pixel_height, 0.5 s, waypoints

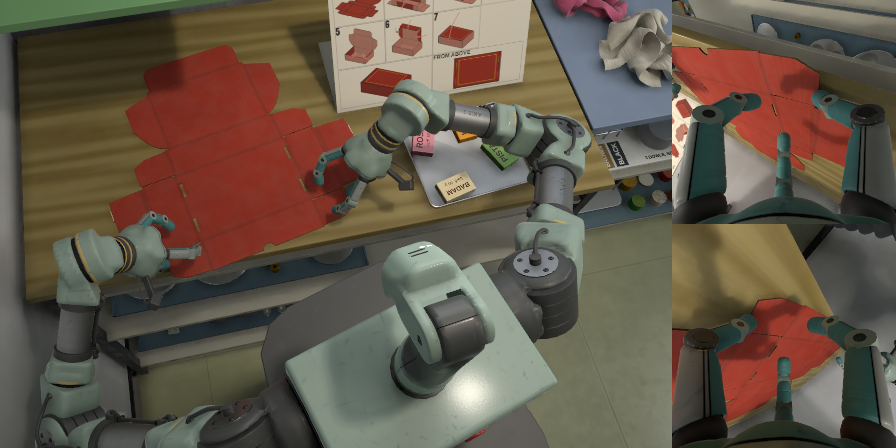R 44 1075 541, -49 83 -27, -73 -56 -40, 64, tips 0 -43 148, 33 19 147, -33 19 147. L -253 1075 425, 37 83 43, -54 56 -62, 63, tips 0 44 148, 32 -19 147, -33 -19 147. Base. Camera 1116, 4 91 40, 100 -4 0

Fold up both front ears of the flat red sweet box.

R333208042499509502484t500516497i500500500m500500500 L170249041501510499484t500485497i500500500m500500500 B500500500
